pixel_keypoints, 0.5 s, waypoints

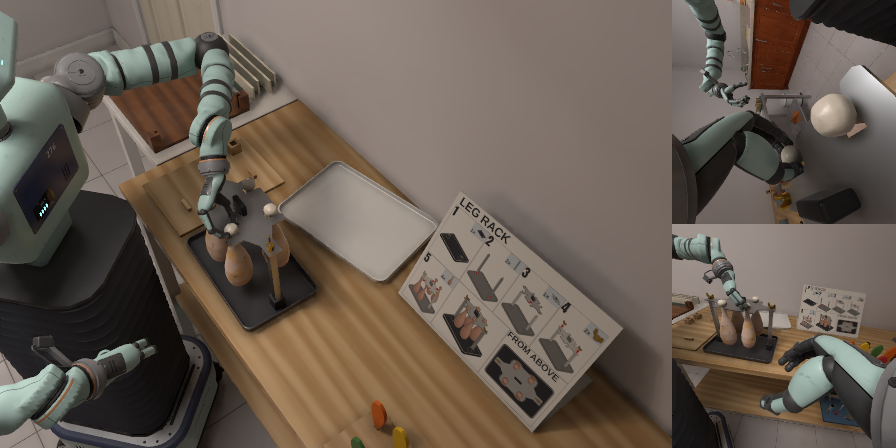R -369 224 1109, -22 8 97, 93 -28 23, 46, tips 12 10 105, 18 68 105, 4 69 105. L -226 8 1327, 51 75 42, 52 -66 54, 23, tips 13 -21 104, 18 -55 105, 3 -57 105. Base. Camera 1262, 0 -64 -77

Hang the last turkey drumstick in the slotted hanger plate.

R283702500t500499500i500500500m500500500 L350450485393496495389511499t501478492i499514496m501508497 B500500500
